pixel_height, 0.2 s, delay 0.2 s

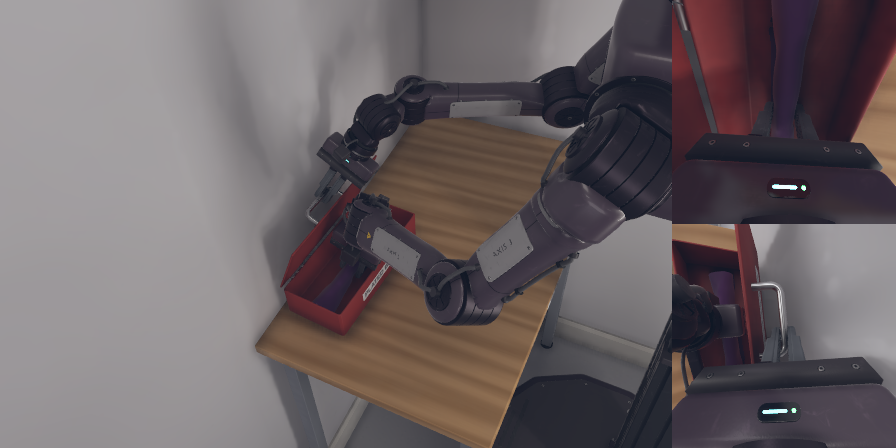R -131 937 967, -59 80 -12, -73 -47 49, 10. L -90 1103 906, -25 96 16, 80 30 -52, 30. Base. Camera 1130, -8 73 68, 99 11 0

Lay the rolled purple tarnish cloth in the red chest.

R323192194500500500490 L354258064500500500500 B500500500
